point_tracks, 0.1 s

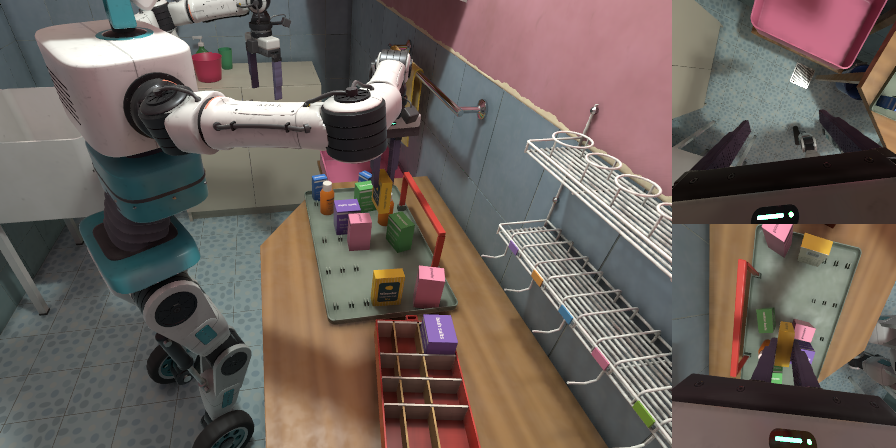R 110 -103 944, -1 79 62, -98 13 -18, 25. L -229 -441 1318, -2 79 61, 65 47 -60, 128. Base. Camera 687, 2 -79 -61
0: (386.0, 131.9, 0.870)
1: (390.8, 178.3, 0.948)
2: (372.3, 180.3, 0.940)
10: (262.0, 50.2, 1.245)
11: (278.1, 95.1, 1.274)
12: (253.6, 82.7, 1.363)
base: (0.000, 0.000, 0.000)

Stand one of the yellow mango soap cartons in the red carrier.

0: (385.2, 144.9, 0.827)
1: (388.9, 192.9, 0.903)
2: (371.4, 194.3, 0.898)
10: (262.1, 50.3, 1.245)
11: (278.1, 95.2, 1.275)
12: (253.6, 82.8, 1.363)
